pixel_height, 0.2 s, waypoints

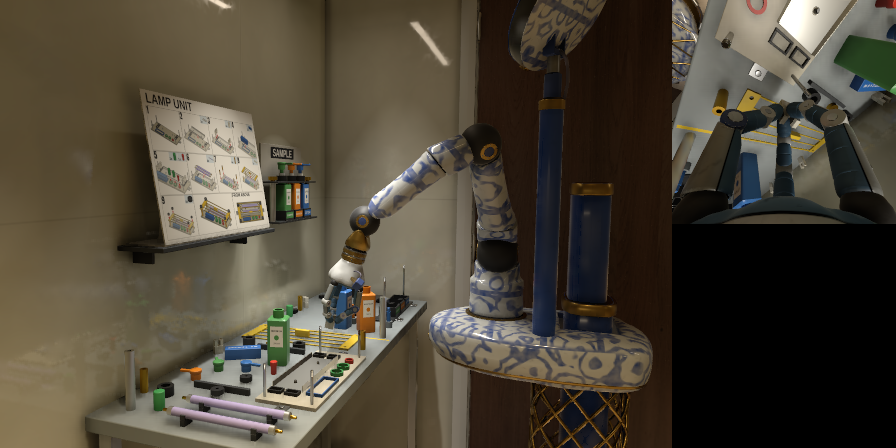R -3 340 1285, -29 96 3, -92 -29 25, 6, tips 0 -9 145, 10 6 145, -10 6 146. Base. Camera 430, 0 8 100, 100 0 0

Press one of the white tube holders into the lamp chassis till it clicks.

R335329072499507490503t500517489i476488484m524487482 B500500500
